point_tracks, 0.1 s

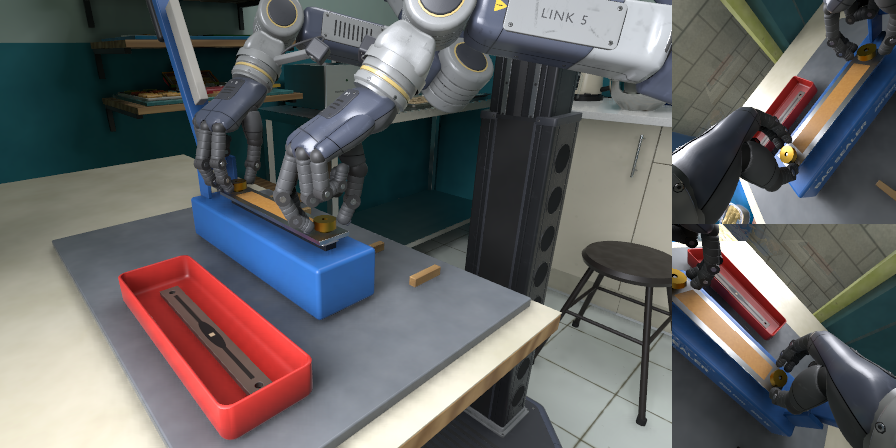R -142 -65 618, 1 93 38, -61 30 -73, 30, tips 15 24 125, 24 69 125, 7 70 125, -10 40 66, -22 39 60. L -13 -9 476, 1 93 37, 95 -13 29, 29, tips 15 -25 124, 24 -69 125, 6 -69 125, -10 -40 64, -21 -39 58. Base. Camera 286, -1 -93 -38
0: (227.3, 90.3, 0.572)
1: (249.1, 174.0, 0.636)
2: (221.6, 181.9, 0.599)
3: (0.015, 0.024, 0.125)
4: (0.024, 0.069, 0.125)
5: (0.007, 0.070, 0.125)
6: (-0.010, 0.040, 0.066)
7: (-0.022, 0.039, 0.060)
10: (321.1, 102.6, 0.431)
11: (344.6, 212.4, 0.483)
12: (301.9, 217.7, 0.469)
13: (0.015, -0.025, 0.124)
14: (0.024, -0.069, 0.125)
15: (0.006, -0.069, 0.125)
16: (-0.010, -0.040, 0.064)
17: (-0.021, -0.039, 0.058)
base: (0.000, 0.000, 0.000)

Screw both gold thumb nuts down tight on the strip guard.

0: (226.4, 91.6, 0.572)
1: (244.0, 174.3, 0.640)
2: (227.5, 184.1, 0.595)
3: (0.015, 0.024, 0.124)
6: (-0.010, 0.041, 0.066)
7: (-0.021, 0.039, 0.059)
10: (320.3, 103.5, 0.430)
11: (339.8, 210.8, 0.490)
12: (305.2, 221.6, 0.460)
14: (0.024, -0.068, 0.125)
16: (-0.010, -0.040, 0.066)
17: (-0.021, -0.039, 0.059)
